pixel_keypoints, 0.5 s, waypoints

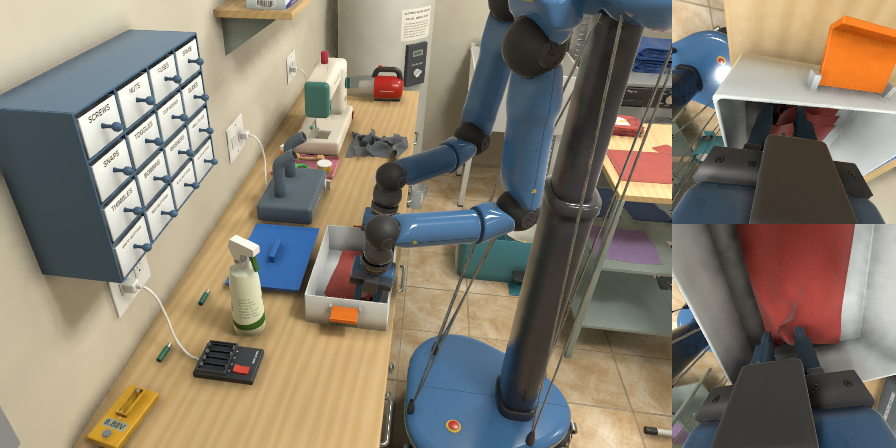R 102 79 1417, -15 87 47, -98 -20 6, 32. L 72 181 1265, -12 73 67, -98 -21 6, 32. Base. Camera 884, 0 -83 -55

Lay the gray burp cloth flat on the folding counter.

R552428476551495479528484478 L541504460516556461543567462 B500500500
